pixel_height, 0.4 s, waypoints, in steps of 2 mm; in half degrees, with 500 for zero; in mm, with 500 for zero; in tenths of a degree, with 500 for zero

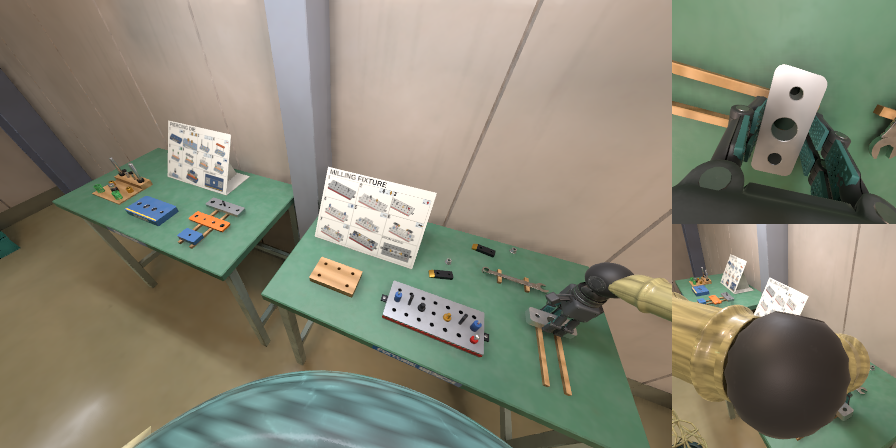R 676 760 342, 1 100 0, 41 0 91, 50. Base. Camera 1646, 0 70 71, 100 0 0

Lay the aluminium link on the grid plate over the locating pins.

R554315460500497500490 B500500500
